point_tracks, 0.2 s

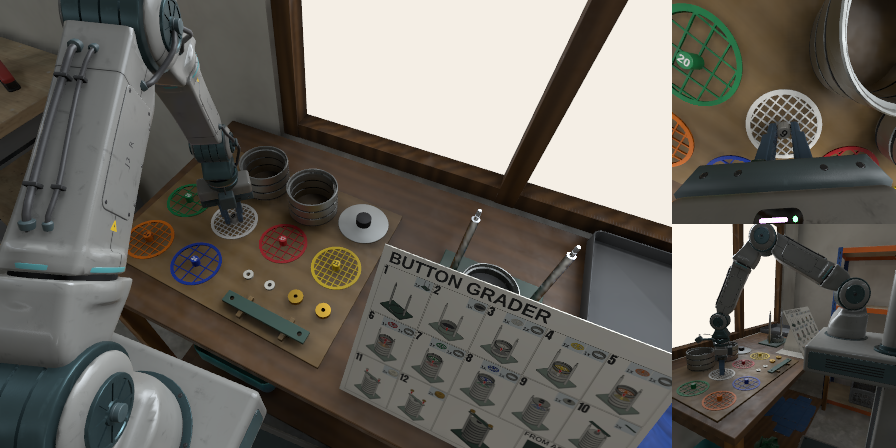R -243 -17 942, -2 62 78, 96 -21 19, 19. Base. Camera 753, 2 -62 -78
0: (222.1, 180.2, 0.848)
1: (224.2, 217.6, 0.938)
2: (240.8, 214.2, 0.946)
base: (0.000, 0.000, 0.000)

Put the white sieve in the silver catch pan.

0: (222.0, 180.2, 0.848)
1: (228.2, 216.8, 0.940)
2: (236.7, 215.0, 0.944)
